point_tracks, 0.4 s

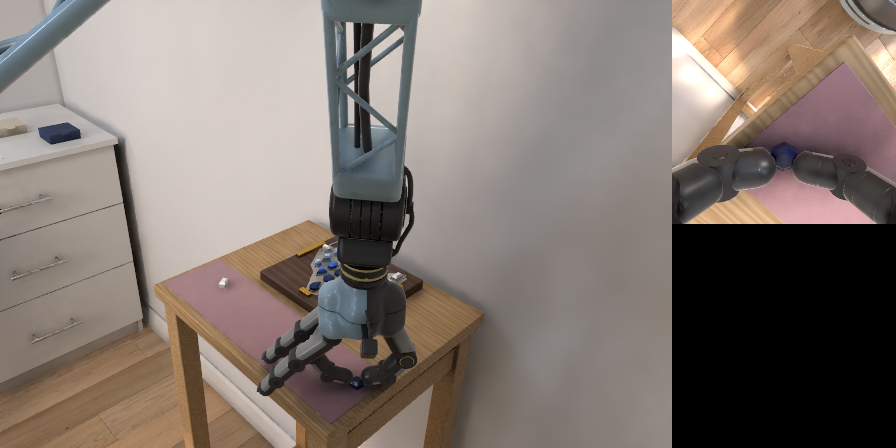R 29 219 766, -3 88 48, -100 -3 -1, 11, tips 0 -18 158, 30 124 157, 0 16 161, -30 125 157. Camera 1449, 3 -88 -48
0: (360.3, 310.6, 0.708)
1: (366.7, 378.8, 0.766)
2: (345.0, 378.3, 0.766)
3: (0.000, -0.018, 0.158)
4: (0.030, 0.124, 0.157)
5: (0.000, 0.016, 0.161)
6: (-0.030, 0.125, 0.157)

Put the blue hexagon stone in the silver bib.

0: (360.2, 311.1, 0.709)
1: (365.9, 379.2, 0.767)
2: (345.6, 378.7, 0.766)
3: (0.000, -0.018, 0.157)
4: (0.030, 0.118, 0.162)
5: (0.000, 0.014, 0.159)
6: (-0.030, 0.120, 0.161)
